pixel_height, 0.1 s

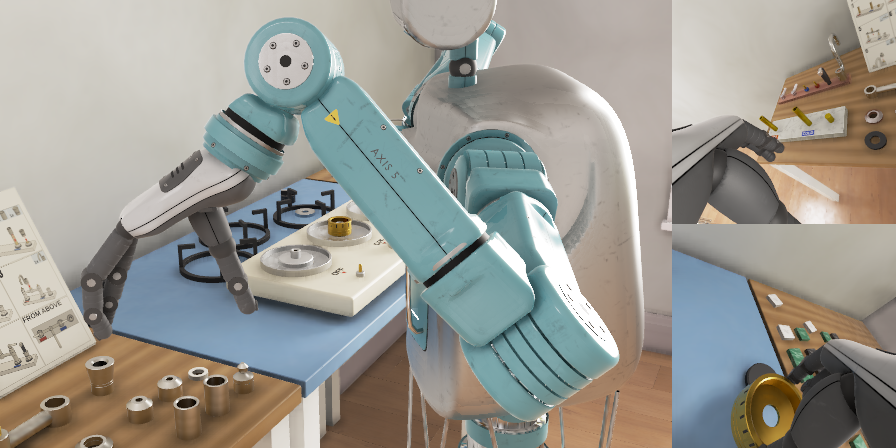R 155 543 1935, 1 100 1, -16 -1 99, 49, tips 15 3 125, 15 90 126, 6 44 64. L -137 286 619, 0 100 0, 97 0 24, 96, tips 15 12 123, 21 -106 124, 4 -106 125. Base. Camera 628, -1 33 95, 100 2 0

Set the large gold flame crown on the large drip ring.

R384171096500462500485t500512500i500488500m500501499 L175308342 B500500500
